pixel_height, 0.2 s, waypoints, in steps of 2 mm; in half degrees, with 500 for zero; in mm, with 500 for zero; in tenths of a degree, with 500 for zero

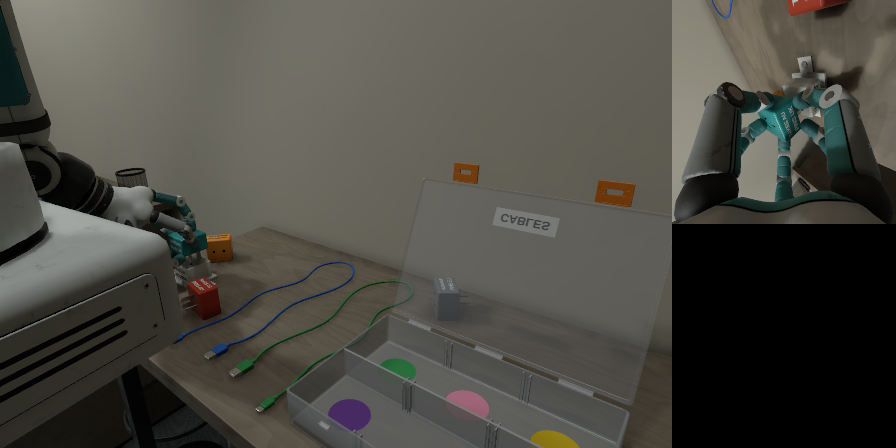R -283 281 694, 49 69 54, -85 24 47, 46, tips 0 -32 145, 29 -9 145, 18 25 145, -18 25 145, -29 -10 145. Base. Camera 1120, -1 35 94, 100 4 0

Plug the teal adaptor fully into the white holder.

R179243418500500500485t500505498i496500498m497497499r504495498l504500499 B500500500
